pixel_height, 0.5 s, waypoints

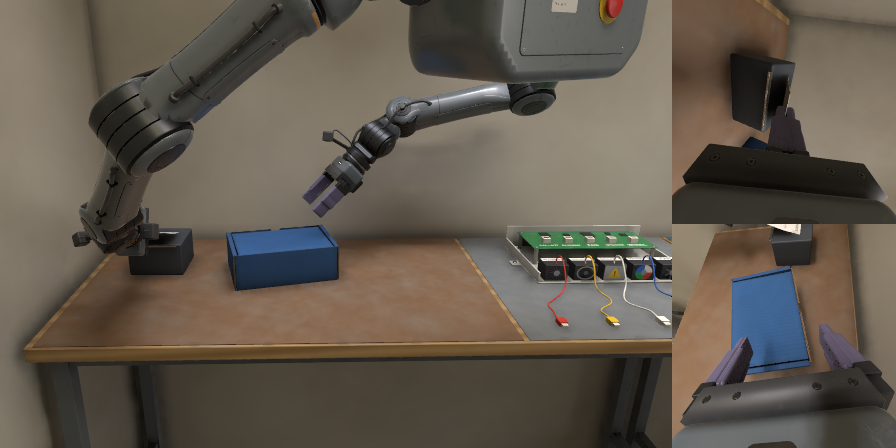R -45 375 1215, -69 69 -20, -27 0 96, 94. L -397 409 1098, -3 37 93, -1 -93 37, 0. Base. Camera 522, 0 33 94, 100 -1 0

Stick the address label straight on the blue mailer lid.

R313203146500500500501 L165210161501497501499 B500500500
